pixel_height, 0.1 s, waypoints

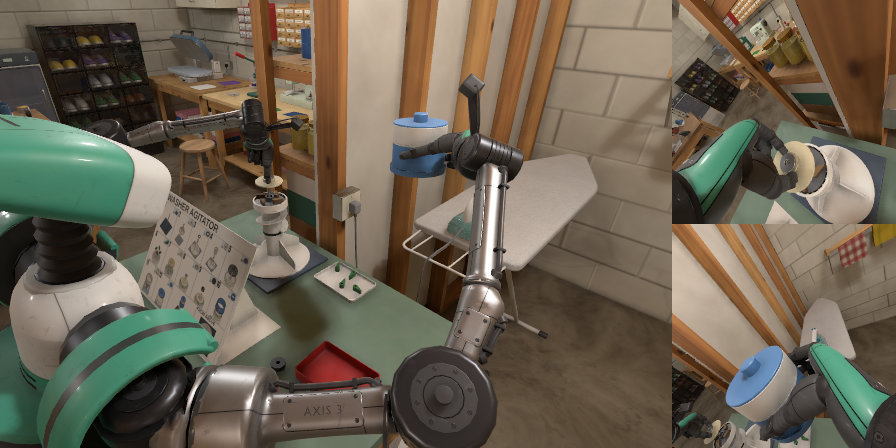R 173 254 726, -60 37 71, 76 2 64, 91, tips 15 -11 123, 20 96 126, 3 95 126, -13 93 122, -28 94 107. L -190 439 1031, 0 100 1, 12 1 -99, 16, tips 15 -25 124, 15 -67 125, 7 -45 63, -10 -41 56, -22 -41 51. Base. Camera 738, 0 50 87, 100 0 0

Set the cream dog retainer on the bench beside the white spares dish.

R426148483500500499486t501535504i500480501m501487499r500496500l500501500 L273179298500469500485t501487497i501514496m500500500r500499499l500499500 B500500500
